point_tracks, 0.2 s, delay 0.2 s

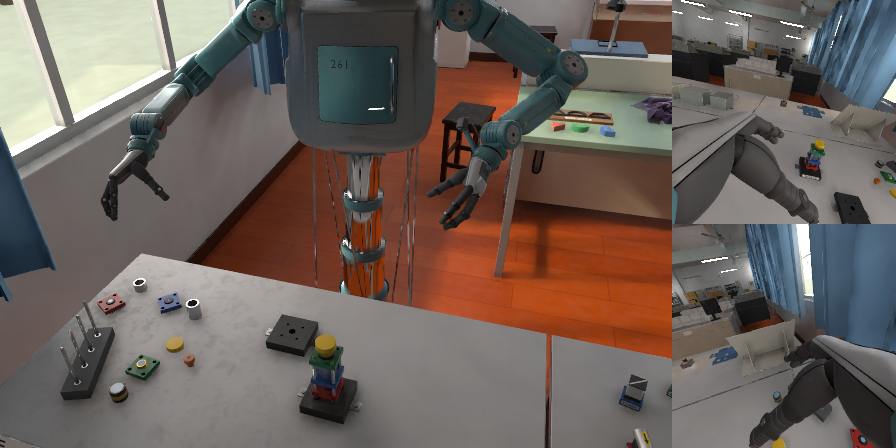R -447 -44 1210, 48 85 -21, -81 35 -48, 96, tips 15 -12 123, 21 106 124, 4 106 125. L 223 -37 1157, -76 58 29, -10 -54 83, 96, tips 15 12 123, 21 -106 124, 4 -106 125. Base. Camera 1770, -4 -83 -55
0: (117.3, 159.8, 1.235)
1: (163.0, 195.2, 1.238)
2: (112.7, 212.0, 1.182)
3: (0.015, -0.012, 0.123)
4: (0.021, 0.106, 0.124)
5: (0.004, 0.106, 0.125)
10: (484.1, 172.1, 1.123)
11: (430.9, 192.5, 1.205)
12: (445.0, 220.2, 1.109)
13: (0.015, 0.012, 0.123)
14: (0.021, -0.106, 0.124)
15: (0.004, -0.106, 0.125)
base: (0.000, 0.000, 0.000)

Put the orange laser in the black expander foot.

0: (121.6, 174.7, 1.256)
1: (166.5, 209.5, 1.259)
2: (117.2, 226.6, 1.204)
10: (482.0, 188.1, 1.144)
11: (429.8, 207.1, 1.226)
12: (443.6, 235.5, 1.130)
